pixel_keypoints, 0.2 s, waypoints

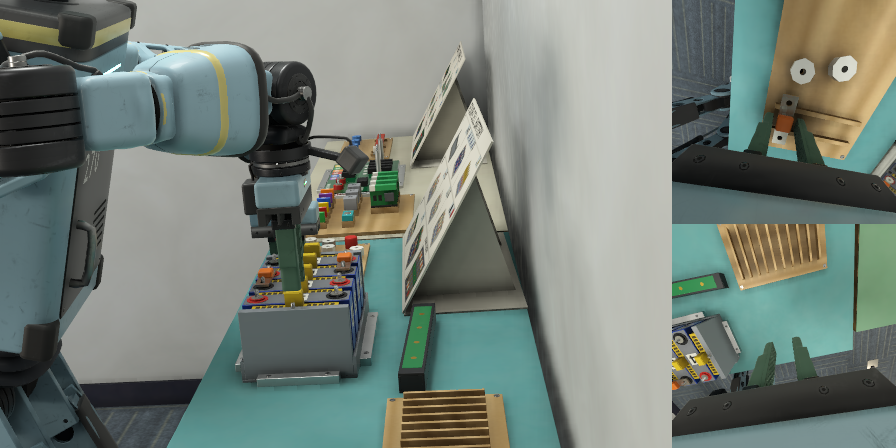R -49 59 1200, 9 97 24, -9 25 -96, 24. L -77 85 1793, 9 96 26, 99 -6 -10, 30. Base. Camera 572, -9 -96 -26

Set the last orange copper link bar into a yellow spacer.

R446422500 L447473500
